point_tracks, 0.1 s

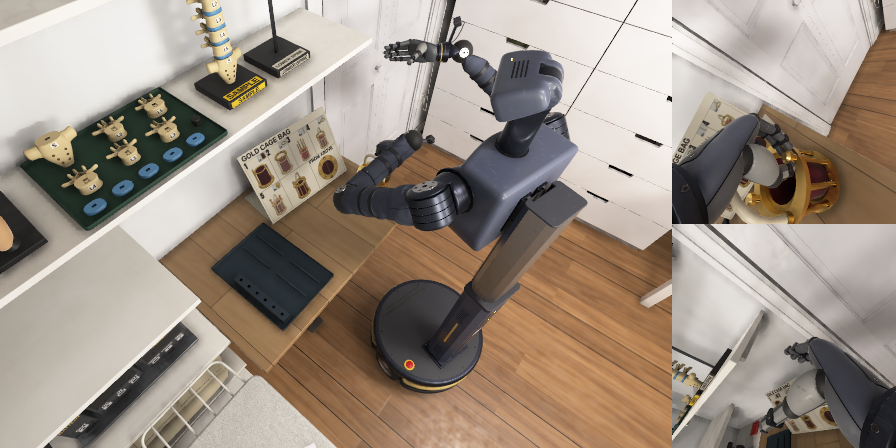R 212 -573 1276, -82 48 -30, -56 -63 54, 96, tips 15 -12 123, 21 106 124, 4 106 125, -13 107 122, -28 104 102. L 198 -240 1479, -16 63 76, 40 75 -53, 16, tips 15 -31 124, 23 -62 125, 6 -61 126, -10 -41 66, -21 -39 59. Base. Camera 2058, 0 -57 -82
0: (424.1, 42.4, 1.312)
1: (408.9, 61.2, 1.245)
2: (386.6, 48.1, 1.307)
3: (0.015, -0.012, 0.123)
4: (0.021, 0.106, 0.124)
5: (0.004, 0.106, 0.125)
6: (-0.013, 0.107, 0.122)
7: (-0.028, 0.104, 0.102)
10: (393.7, 137.7, 1.387)
11: (387.3, 165.1, 1.469)
12: (383.0, 159.1, 1.488)
13: (0.015, -0.031, 0.124)
14: (0.023, -0.062, 0.125)
15: (0.006, -0.061, 0.126)
16: (-0.010, -0.041, 0.066)
17: (-0.021, -0.039, 0.059)
base: (0.000, 0.000, 0.000)

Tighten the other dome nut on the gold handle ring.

0: (424.0, 42.4, 1.311)
1: (408.8, 61.2, 1.245)
2: (386.5, 48.1, 1.307)
10: (394.4, 139.3, 1.383)
11: (385.5, 164.1, 1.473)
12: (384.7, 160.3, 1.484)
13: (0.016, -0.044, 0.121)
14: (0.022, -0.057, 0.124)
15: (0.006, -0.054, 0.123)
16: (-0.010, -0.041, 0.063)
17: (-0.020, -0.039, 0.057)
